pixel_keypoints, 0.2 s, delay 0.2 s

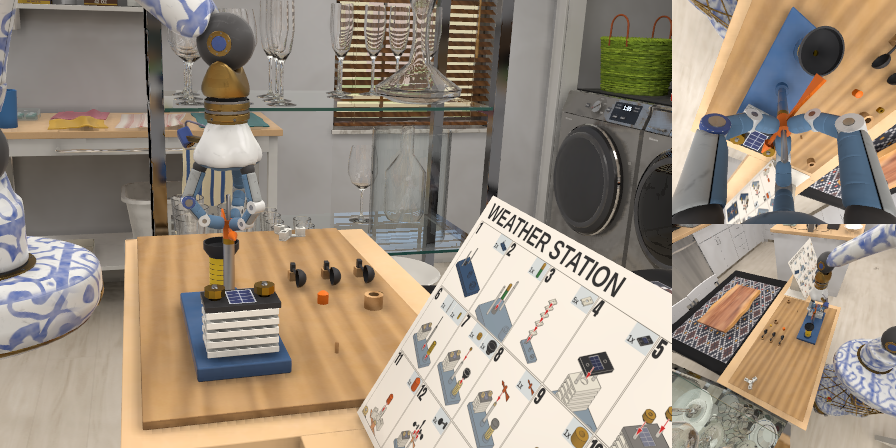R -148 5 1040, -2 95 30, 94 -8 32, 11, tips 0 -14 132, 12 6 132, -11 6 132. Base. Camera 1336, 3 -96 -27

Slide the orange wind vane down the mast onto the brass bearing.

R392378500379506499407503501t500495500i503503500m496502500 B500500500
